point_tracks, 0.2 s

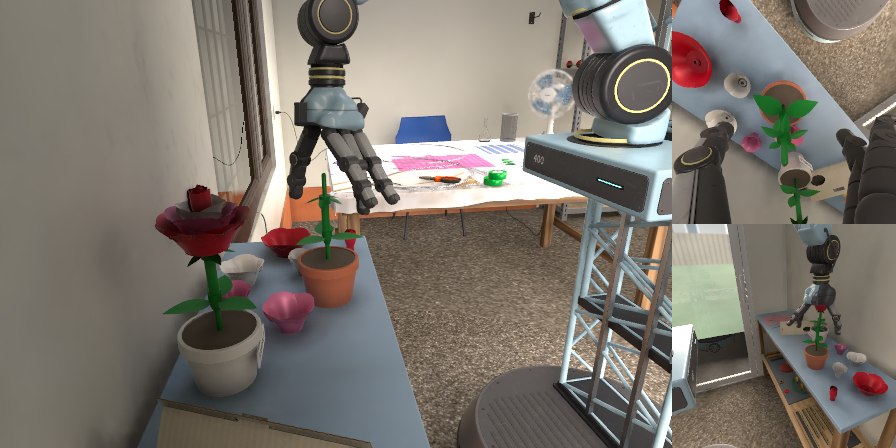R -16 -54 771, -1 96 27, 71 19 -68, 143, tips 0 -82 179, 30 119 162, 0 84 180, -30 124 157. Camera 1213, -4 -94 -34
0: (325.8, 120.9, 0.739)
1: (295.1, 185.6, 0.826)
2: (360.7, 199.5, 0.715)
3: (0.000, -0.082, 0.179)
4: (0.030, 0.119, 0.162)
5: (0.000, 0.084, 0.180)
6: (-0.030, 0.124, 0.157)

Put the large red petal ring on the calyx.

0: (325.9, 120.8, 0.739)
1: (293.6, 185.1, 0.829)
2: (363.0, 199.8, 0.712)
3: (0.000, -0.092, 0.176)
4: (0.030, 0.123, 0.158)
5: (0.000, 0.091, 0.178)
6: (-0.030, 0.125, 0.157)
